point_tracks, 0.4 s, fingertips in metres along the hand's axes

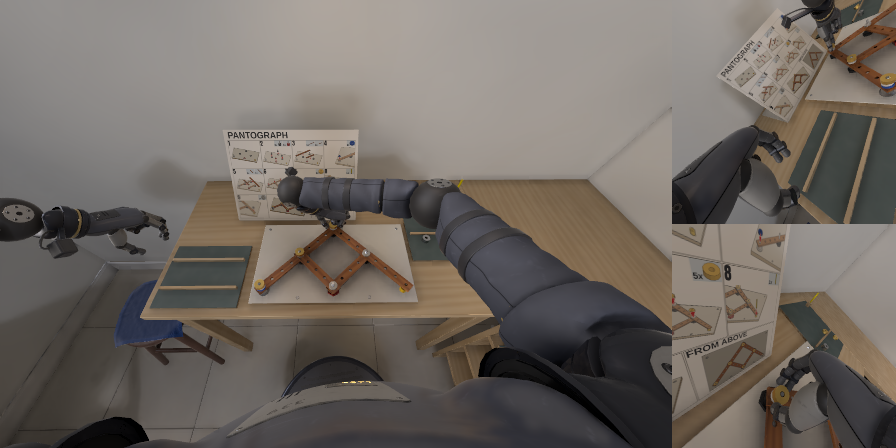R -12 -2 717, -1 60 80, 93 -30 23, 24, tips 15 28 124, 23 68 125, 5 67 125, -10 43 56, -22 42 51. L -475 48 577, 0 60 80, -56 66 -50, 41, tips 15 -19 124, 24 -75 125, 6 -75 125, -10 -40 65, -21 -39 59. Base. Head -9 53. Camera 640, 0 -61 -80
0: (331.1, 196.4, 0.621)
1: (325.0, 224.5, 0.711)
2: (337.7, 220.4, 0.722)
3 thumb: (0.015, 0.028, 0.124)
4 index: (0.023, 0.068, 0.125)
5 middle: (0.005, 0.067, 0.125)
6 ring: (-0.010, 0.043, 0.056)
7 little: (-0.022, 0.042, 0.051)
10: (113.9, 211.6, 0.481)
11: (138.8, 250.2, 0.562)
12: (161.9, 233.6, 0.592)
13 thumb: (0.015, -0.019, 0.124)
14 index: (0.024, -0.075, 0.125)
15 middle: (0.006, -0.075, 0.125)
16 ring: (-0.010, -0.040, 0.065)
17 little: (-0.021, -0.039, 0.059)
base: (0.000, 0.000, 0.000)
head: (-0.148, 0.921)

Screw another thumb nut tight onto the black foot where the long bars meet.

0: (331.4, 196.7, 0.621)
1: (324.7, 225.4, 0.710)
2: (338.6, 220.4, 0.722)
3 thumb: (0.015, 0.025, 0.124)
4 index: (0.023, 0.069, 0.125)
5 middle: (0.006, 0.069, 0.125)
6 ring: (-0.010, 0.041, 0.059)
7 little: (-0.021, 0.040, 0.055)
10: (113.9, 211.5, 0.481)
11: (138.8, 250.2, 0.561)
12: (162.0, 233.4, 0.592)
